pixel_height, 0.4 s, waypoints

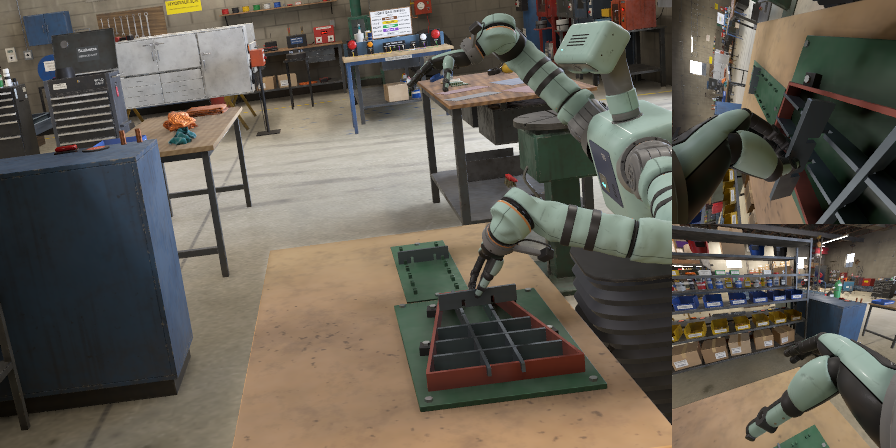R 187 215 1967, -57 67 -48, -71 -10 69, 81, tips 13 -10 103, 18 89 104, 3 90 105. L 199 559 1516, -44 90 -3, 1 -3 -100, 1, tips 13 -33 104, 18 -46 105, 4 -46 105. Base. Camera 646, -3 25 97, 99 13 0

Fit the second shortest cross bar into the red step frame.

R428085431500500500500 L478292084499500500499t502486494i499511495m500505497 B500500500
